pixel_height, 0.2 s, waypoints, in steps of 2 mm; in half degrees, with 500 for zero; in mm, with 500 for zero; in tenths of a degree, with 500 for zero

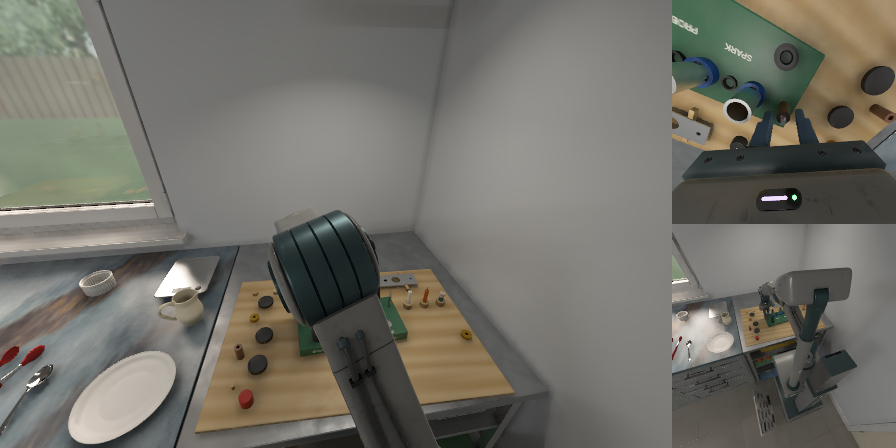R -93 551 513, 0 100 1, -75 1 -66, 32. Base. Camera 1539, 0 48 88, 100 0 0

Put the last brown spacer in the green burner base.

R296299513500508500500
